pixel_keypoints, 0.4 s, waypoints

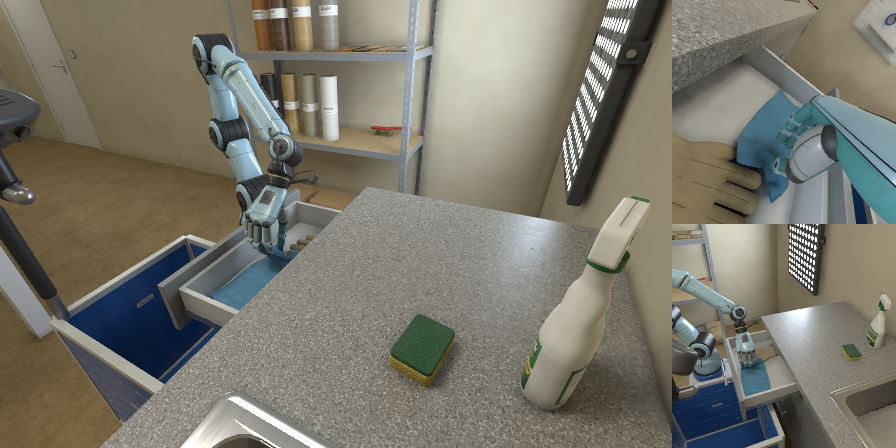R -167 61 921, 4 85 52, -47 48 -74, 25, tips 18 35 148, 25 77 149, 5 77 149, -15 77 145, -33 79 130. Camera 594, -4 -85 -52

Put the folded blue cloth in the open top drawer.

R403423415418482422405494421t500500500i500500500m500501501r500500500l500501500
